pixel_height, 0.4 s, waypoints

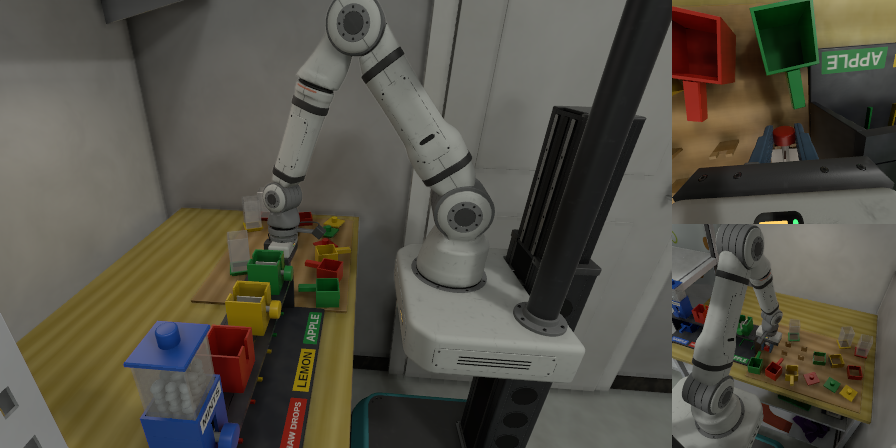R -115 509 709, 0 99 -13, -8 -13 -99, 29. Base. Camera 549, 1 43 90, 100 -2 0

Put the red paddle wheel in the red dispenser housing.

R283270079500500500492
